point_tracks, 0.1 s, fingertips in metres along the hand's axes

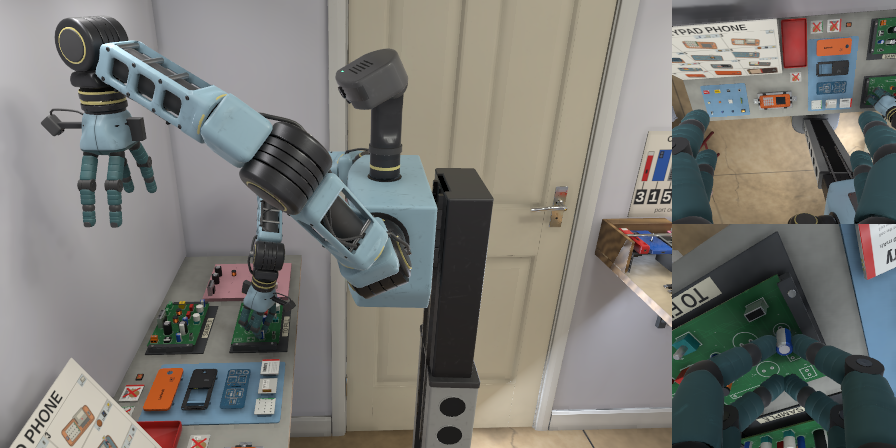R -204 265 1315, -21 87 46, -41 34 -84, 8, tips 18 -12 130, 19 12 131, -19 6 130, -19 -6 130. L -317 -36 769, 1 91 41, 5 -41 91, 112, tips 19 66 131, 19 -66 131, -19 -66 131, -19 66 131. Base. Camera 813, 0 -91 -41
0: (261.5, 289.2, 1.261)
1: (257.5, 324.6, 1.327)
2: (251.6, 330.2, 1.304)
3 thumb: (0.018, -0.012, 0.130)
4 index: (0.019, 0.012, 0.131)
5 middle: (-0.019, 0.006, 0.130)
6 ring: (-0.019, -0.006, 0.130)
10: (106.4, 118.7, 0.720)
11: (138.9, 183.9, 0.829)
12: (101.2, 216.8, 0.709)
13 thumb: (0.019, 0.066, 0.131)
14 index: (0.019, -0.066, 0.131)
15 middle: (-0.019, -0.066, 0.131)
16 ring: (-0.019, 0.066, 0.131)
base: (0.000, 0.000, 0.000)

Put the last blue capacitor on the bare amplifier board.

0: (262.4, 288.4, 1.263)
1: (257.3, 324.9, 1.325)
2: (253.0, 328.8, 1.308)
3 thumb: (0.018, -0.004, 0.127)
4 index: (0.019, -0.005, 0.123)
5 middle: (-0.019, -0.007, 0.124)
6 ring: (-0.019, 0.007, 0.124)
10: (106.4, 118.6, 0.720)
11: (138.8, 183.9, 0.829)
12: (101.1, 216.7, 0.709)
